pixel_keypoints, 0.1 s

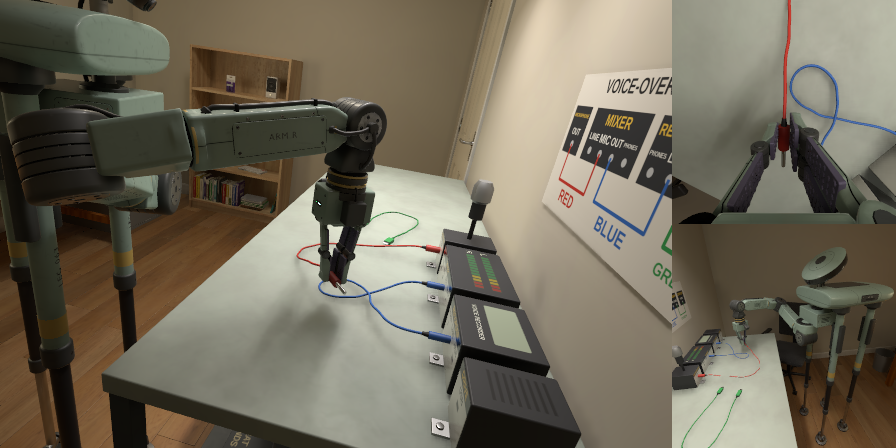R -7 78 657, -15 92 35, 89 -3 45, 14. Base. Camera 381, 14 -92 -36

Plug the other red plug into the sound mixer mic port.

R528462556513558555521554551
